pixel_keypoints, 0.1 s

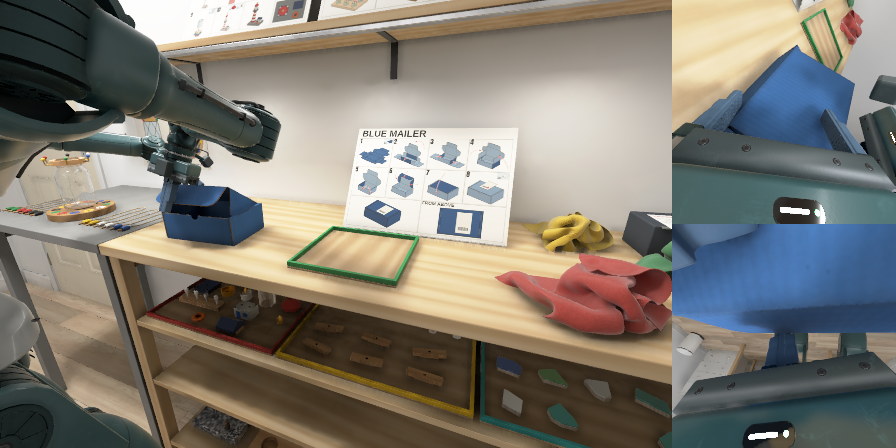R -418 -41 786, -30 95 12, 92 32 -22, 0. L -378 -94 929, 78 62 -9, 7 -24 -97, 110. Base. Camera 321, -3 -94 -34

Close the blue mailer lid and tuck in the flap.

R345405507334473525340476525 L339415497361441496375463497 B500500500
